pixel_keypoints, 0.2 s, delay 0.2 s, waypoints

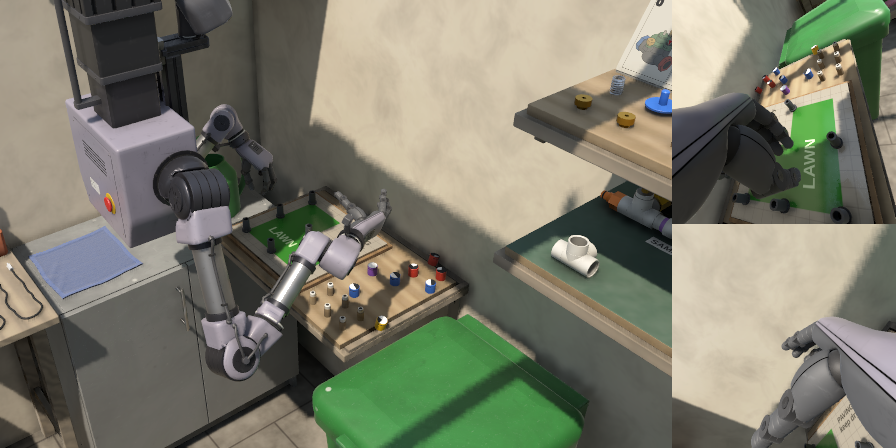R 62 -69 1888, -25 -71 66, 94 0 35, 96, tips 15 -12 123, 26 105 124, 5 106 125, -16 106 122, -40 102 103. L -225 -105 2228, 0 82 57, -92 -22 32, 25, tips 15 -27 124, 22 -67 125, 5 -66 125, -11 -40 67, -27 -38 60. Base. Camera 1385, 0 -82 -57

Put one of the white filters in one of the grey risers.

R539509499502457499546457499 L420390500414442500431448499t500500500i500499500m500500500r500500499l500500500 B508455482
